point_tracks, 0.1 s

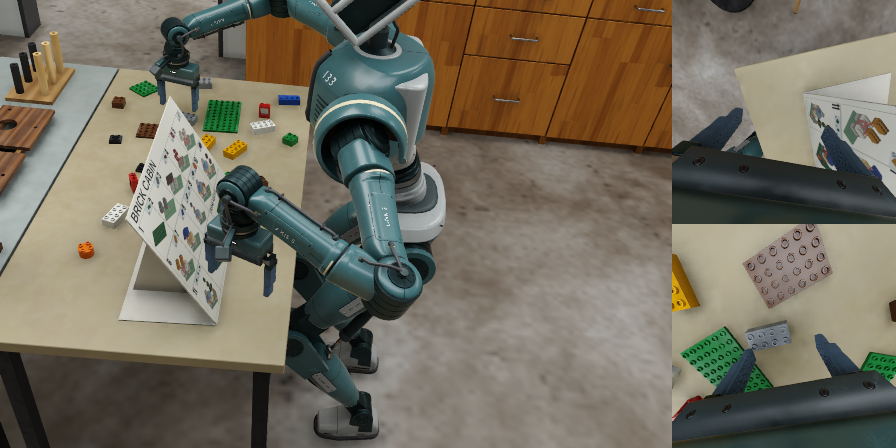R -435 -335 1875, -10 76 64, -96 -23 13, 83. L -178 99 1260, -9 76 64, -89 -34 28, 110. Base. Camera 1802, 10 -76 -64
0: (175.8, 62.6, 1.798)
1: (195.4, 106.0, 1.869)
2: (160.6, 98.2, 1.882)
10: (239.1, 227.3, 1.183)
11: (209.8, 263.6, 1.278)
12: (269.5, 289.1, 1.241)
base: (0.000, 0.000, 0.000)

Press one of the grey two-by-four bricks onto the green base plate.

0: (176.0, 62.9, 1.798)
1: (195.7, 106.4, 1.868)
2: (160.7, 98.5, 1.881)
10: (239.1, 227.4, 1.183)
11: (209.9, 263.6, 1.278)
12: (269.6, 289.2, 1.241)
